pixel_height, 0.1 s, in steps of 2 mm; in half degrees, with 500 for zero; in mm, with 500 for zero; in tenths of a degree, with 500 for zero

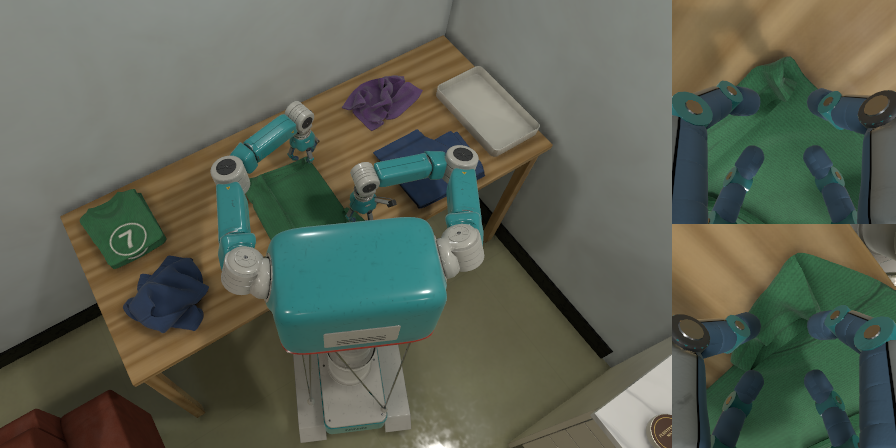R 80 1486 827, 0 100 0, -85 0 -52, 44, tips 0 -28 123, 28 0 123, 0 29 123, -29 0 123. L -110 1492 1067, 1 100 7, 85 -5 53, 43, tips 0 28 123, 29 0 123, 0 -29 123, -28 0 123. Base. Camera 2351, 0 88 47, 100 0 0

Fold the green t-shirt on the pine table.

R360215431500500500499t500500500i500500500m500499500r500500500 L303152428500500500501t500500500i500500500m500500500r499500500 B500500500
